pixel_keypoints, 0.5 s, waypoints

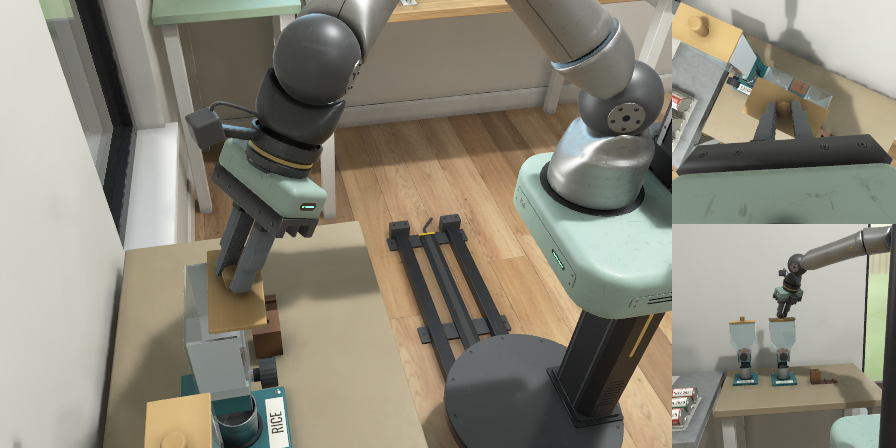R -102 48 616, -38 86 34, -64 -51 57, 19. Camera 752, -1 -74 -67

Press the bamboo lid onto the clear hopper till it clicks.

R422408500392580508378557496
